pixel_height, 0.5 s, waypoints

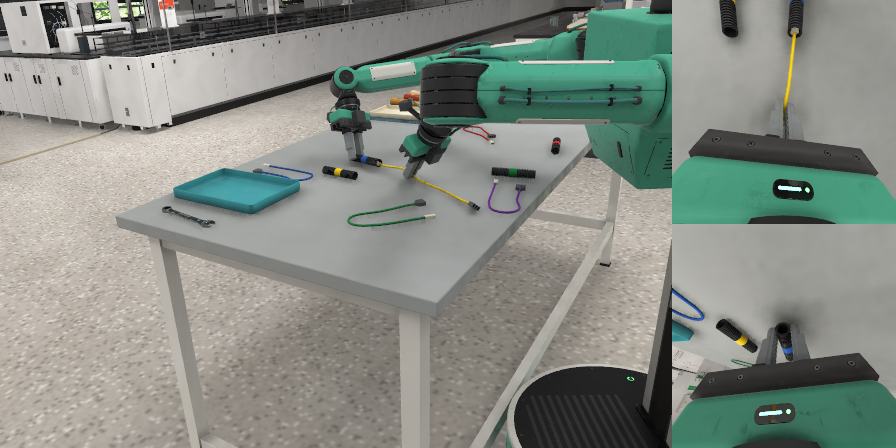R 28 443 1511, 11 85 -51, 74 27 62, 20. L 154 446 1349, -32 83 46, 81 -1 59, 4. Base. Camera 466, -2 39 92, 100 6 0

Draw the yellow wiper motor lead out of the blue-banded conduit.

R355155022500500500480 L412172020500500500496 B500500500
